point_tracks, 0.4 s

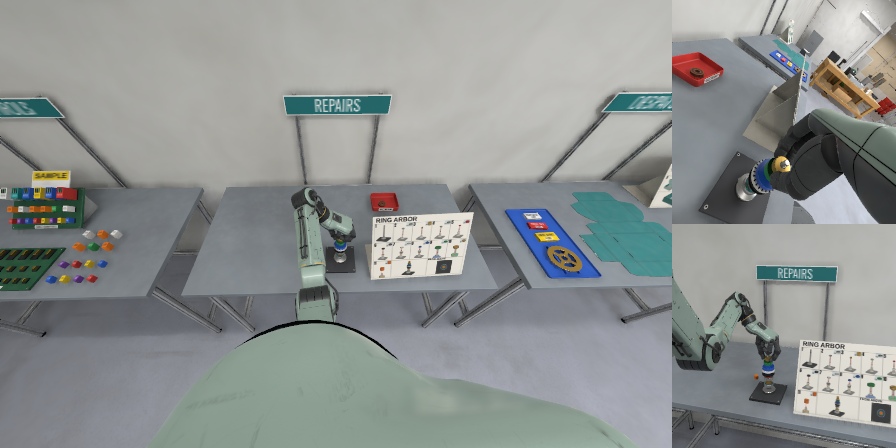R 19 54 937, 0 63 78, 100 4 -4, 20, tips 20 35 149, 31 74 150, 8 75 150, -14 51 68. Base. Head -18 51. Camera 954, 0 -63 -78
0: (340.0, 217.4, 0.843)
1: (334.8, 235.8, 0.938)
2: (344.4, 236.2, 0.936)
3: (0.020, 0.035, 0.149)
4: (0.031, 0.074, 0.150)
5: (0.008, 0.075, 0.150)
6: (-0.014, 0.051, 0.068)
base: (0.000, 0.000, 0.000)
head: (-0.317, 0.890)

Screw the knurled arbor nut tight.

0: (339.9, 217.5, 0.843)
1: (334.5, 235.6, 0.938)
2: (344.6, 236.7, 0.934)
3: (0.020, 0.034, 0.149)
4: (0.031, 0.075, 0.150)
5: (0.008, 0.076, 0.150)
